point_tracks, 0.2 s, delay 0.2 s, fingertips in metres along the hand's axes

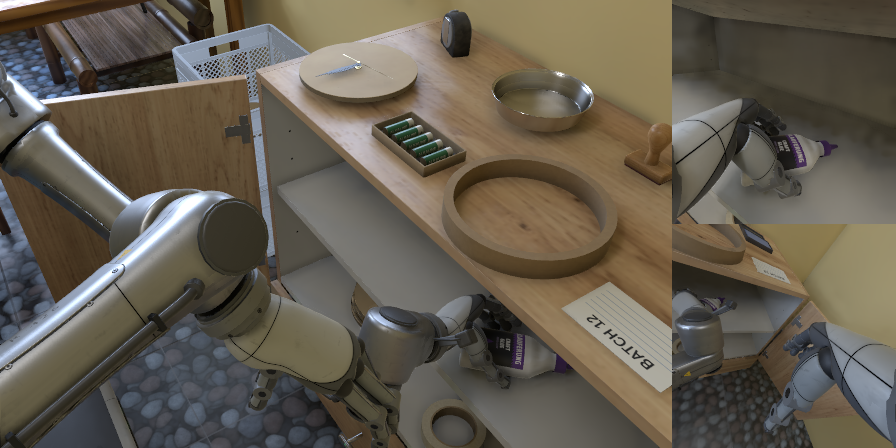R -15 174 620, 1 76 65, 97 14 -19, 104, tips 9 -10 133, 25 112 135, 7 113 135, -11 113 131. L 249 183 937, 72 59 38, -23 71 -66, 84, tips 11 -3 134, 25 -103 136, 6 -102 135, -11 -104 131. Camera 783, -2 -76 -65
0: (315.3, 321.4, 0.541)
1: (258.4, 391.4, 0.631)
2: (383.0, 416.5, 0.608)
3 thumb: (0.009, -0.010, 0.133)
4 index: (0.025, 0.112, 0.135)
5 middle: (0.007, 0.113, 0.135)
6 ring: (-0.011, 0.113, 0.131)
10: (452.7, 304.5, 0.892)
11: (504.0, 380.4, 0.902)
12: (508.2, 320.1, 0.971)
13 thumb: (0.011, -0.003, 0.134)
14 index: (0.025, -0.103, 0.136)
15 middle: (0.006, -0.102, 0.135)
16 ring: (-0.011, -0.104, 0.131)

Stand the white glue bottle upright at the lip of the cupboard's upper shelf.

0: (315.2, 321.1, 0.542)
1: (258.5, 391.2, 0.631)
2: (383.0, 416.2, 0.608)
10: (452.5, 304.3, 0.892)
11: (504.1, 378.2, 0.904)
12: (508.0, 321.5, 0.969)
14 index: (0.025, -0.100, 0.136)
15 middle: (0.006, -0.095, 0.135)
16 ring: (-0.011, -0.098, 0.131)
